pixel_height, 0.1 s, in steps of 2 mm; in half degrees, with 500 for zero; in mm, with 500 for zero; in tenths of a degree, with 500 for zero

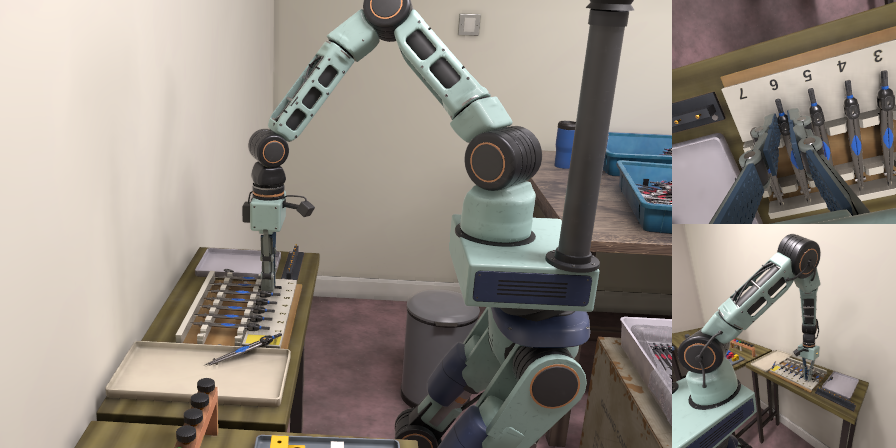R -118 631 1448, 1 100 0, -6 0 -100, 13. Base. Camera 1471, 1 33 94, 100 -4 0

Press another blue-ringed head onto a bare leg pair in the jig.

R268279420500500500510 B500500500
